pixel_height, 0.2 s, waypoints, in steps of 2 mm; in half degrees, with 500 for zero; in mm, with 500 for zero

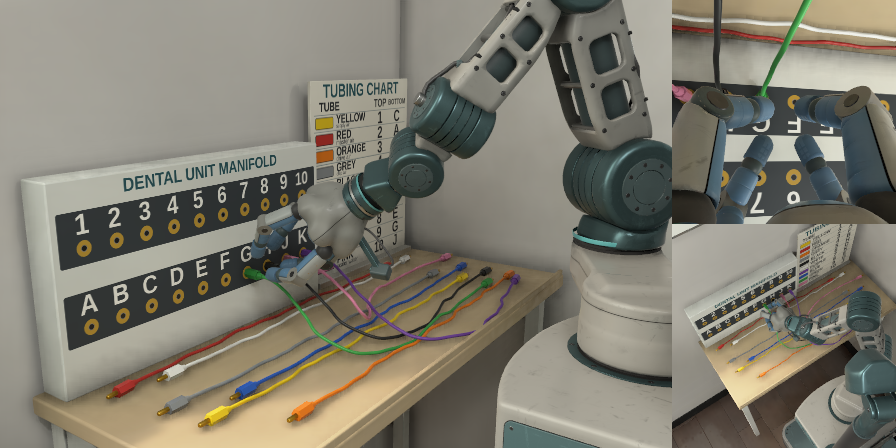R -88 265 935, -72 58 38, -69 -56 -46, 35, tips 0 -25 158, 26 0 158, 0 28 158, -29 0 158. Camera 1212, 0 23 97, 100 1 0

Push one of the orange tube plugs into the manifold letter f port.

R287261476502469496498t500499500i500500500m500498500r502500500
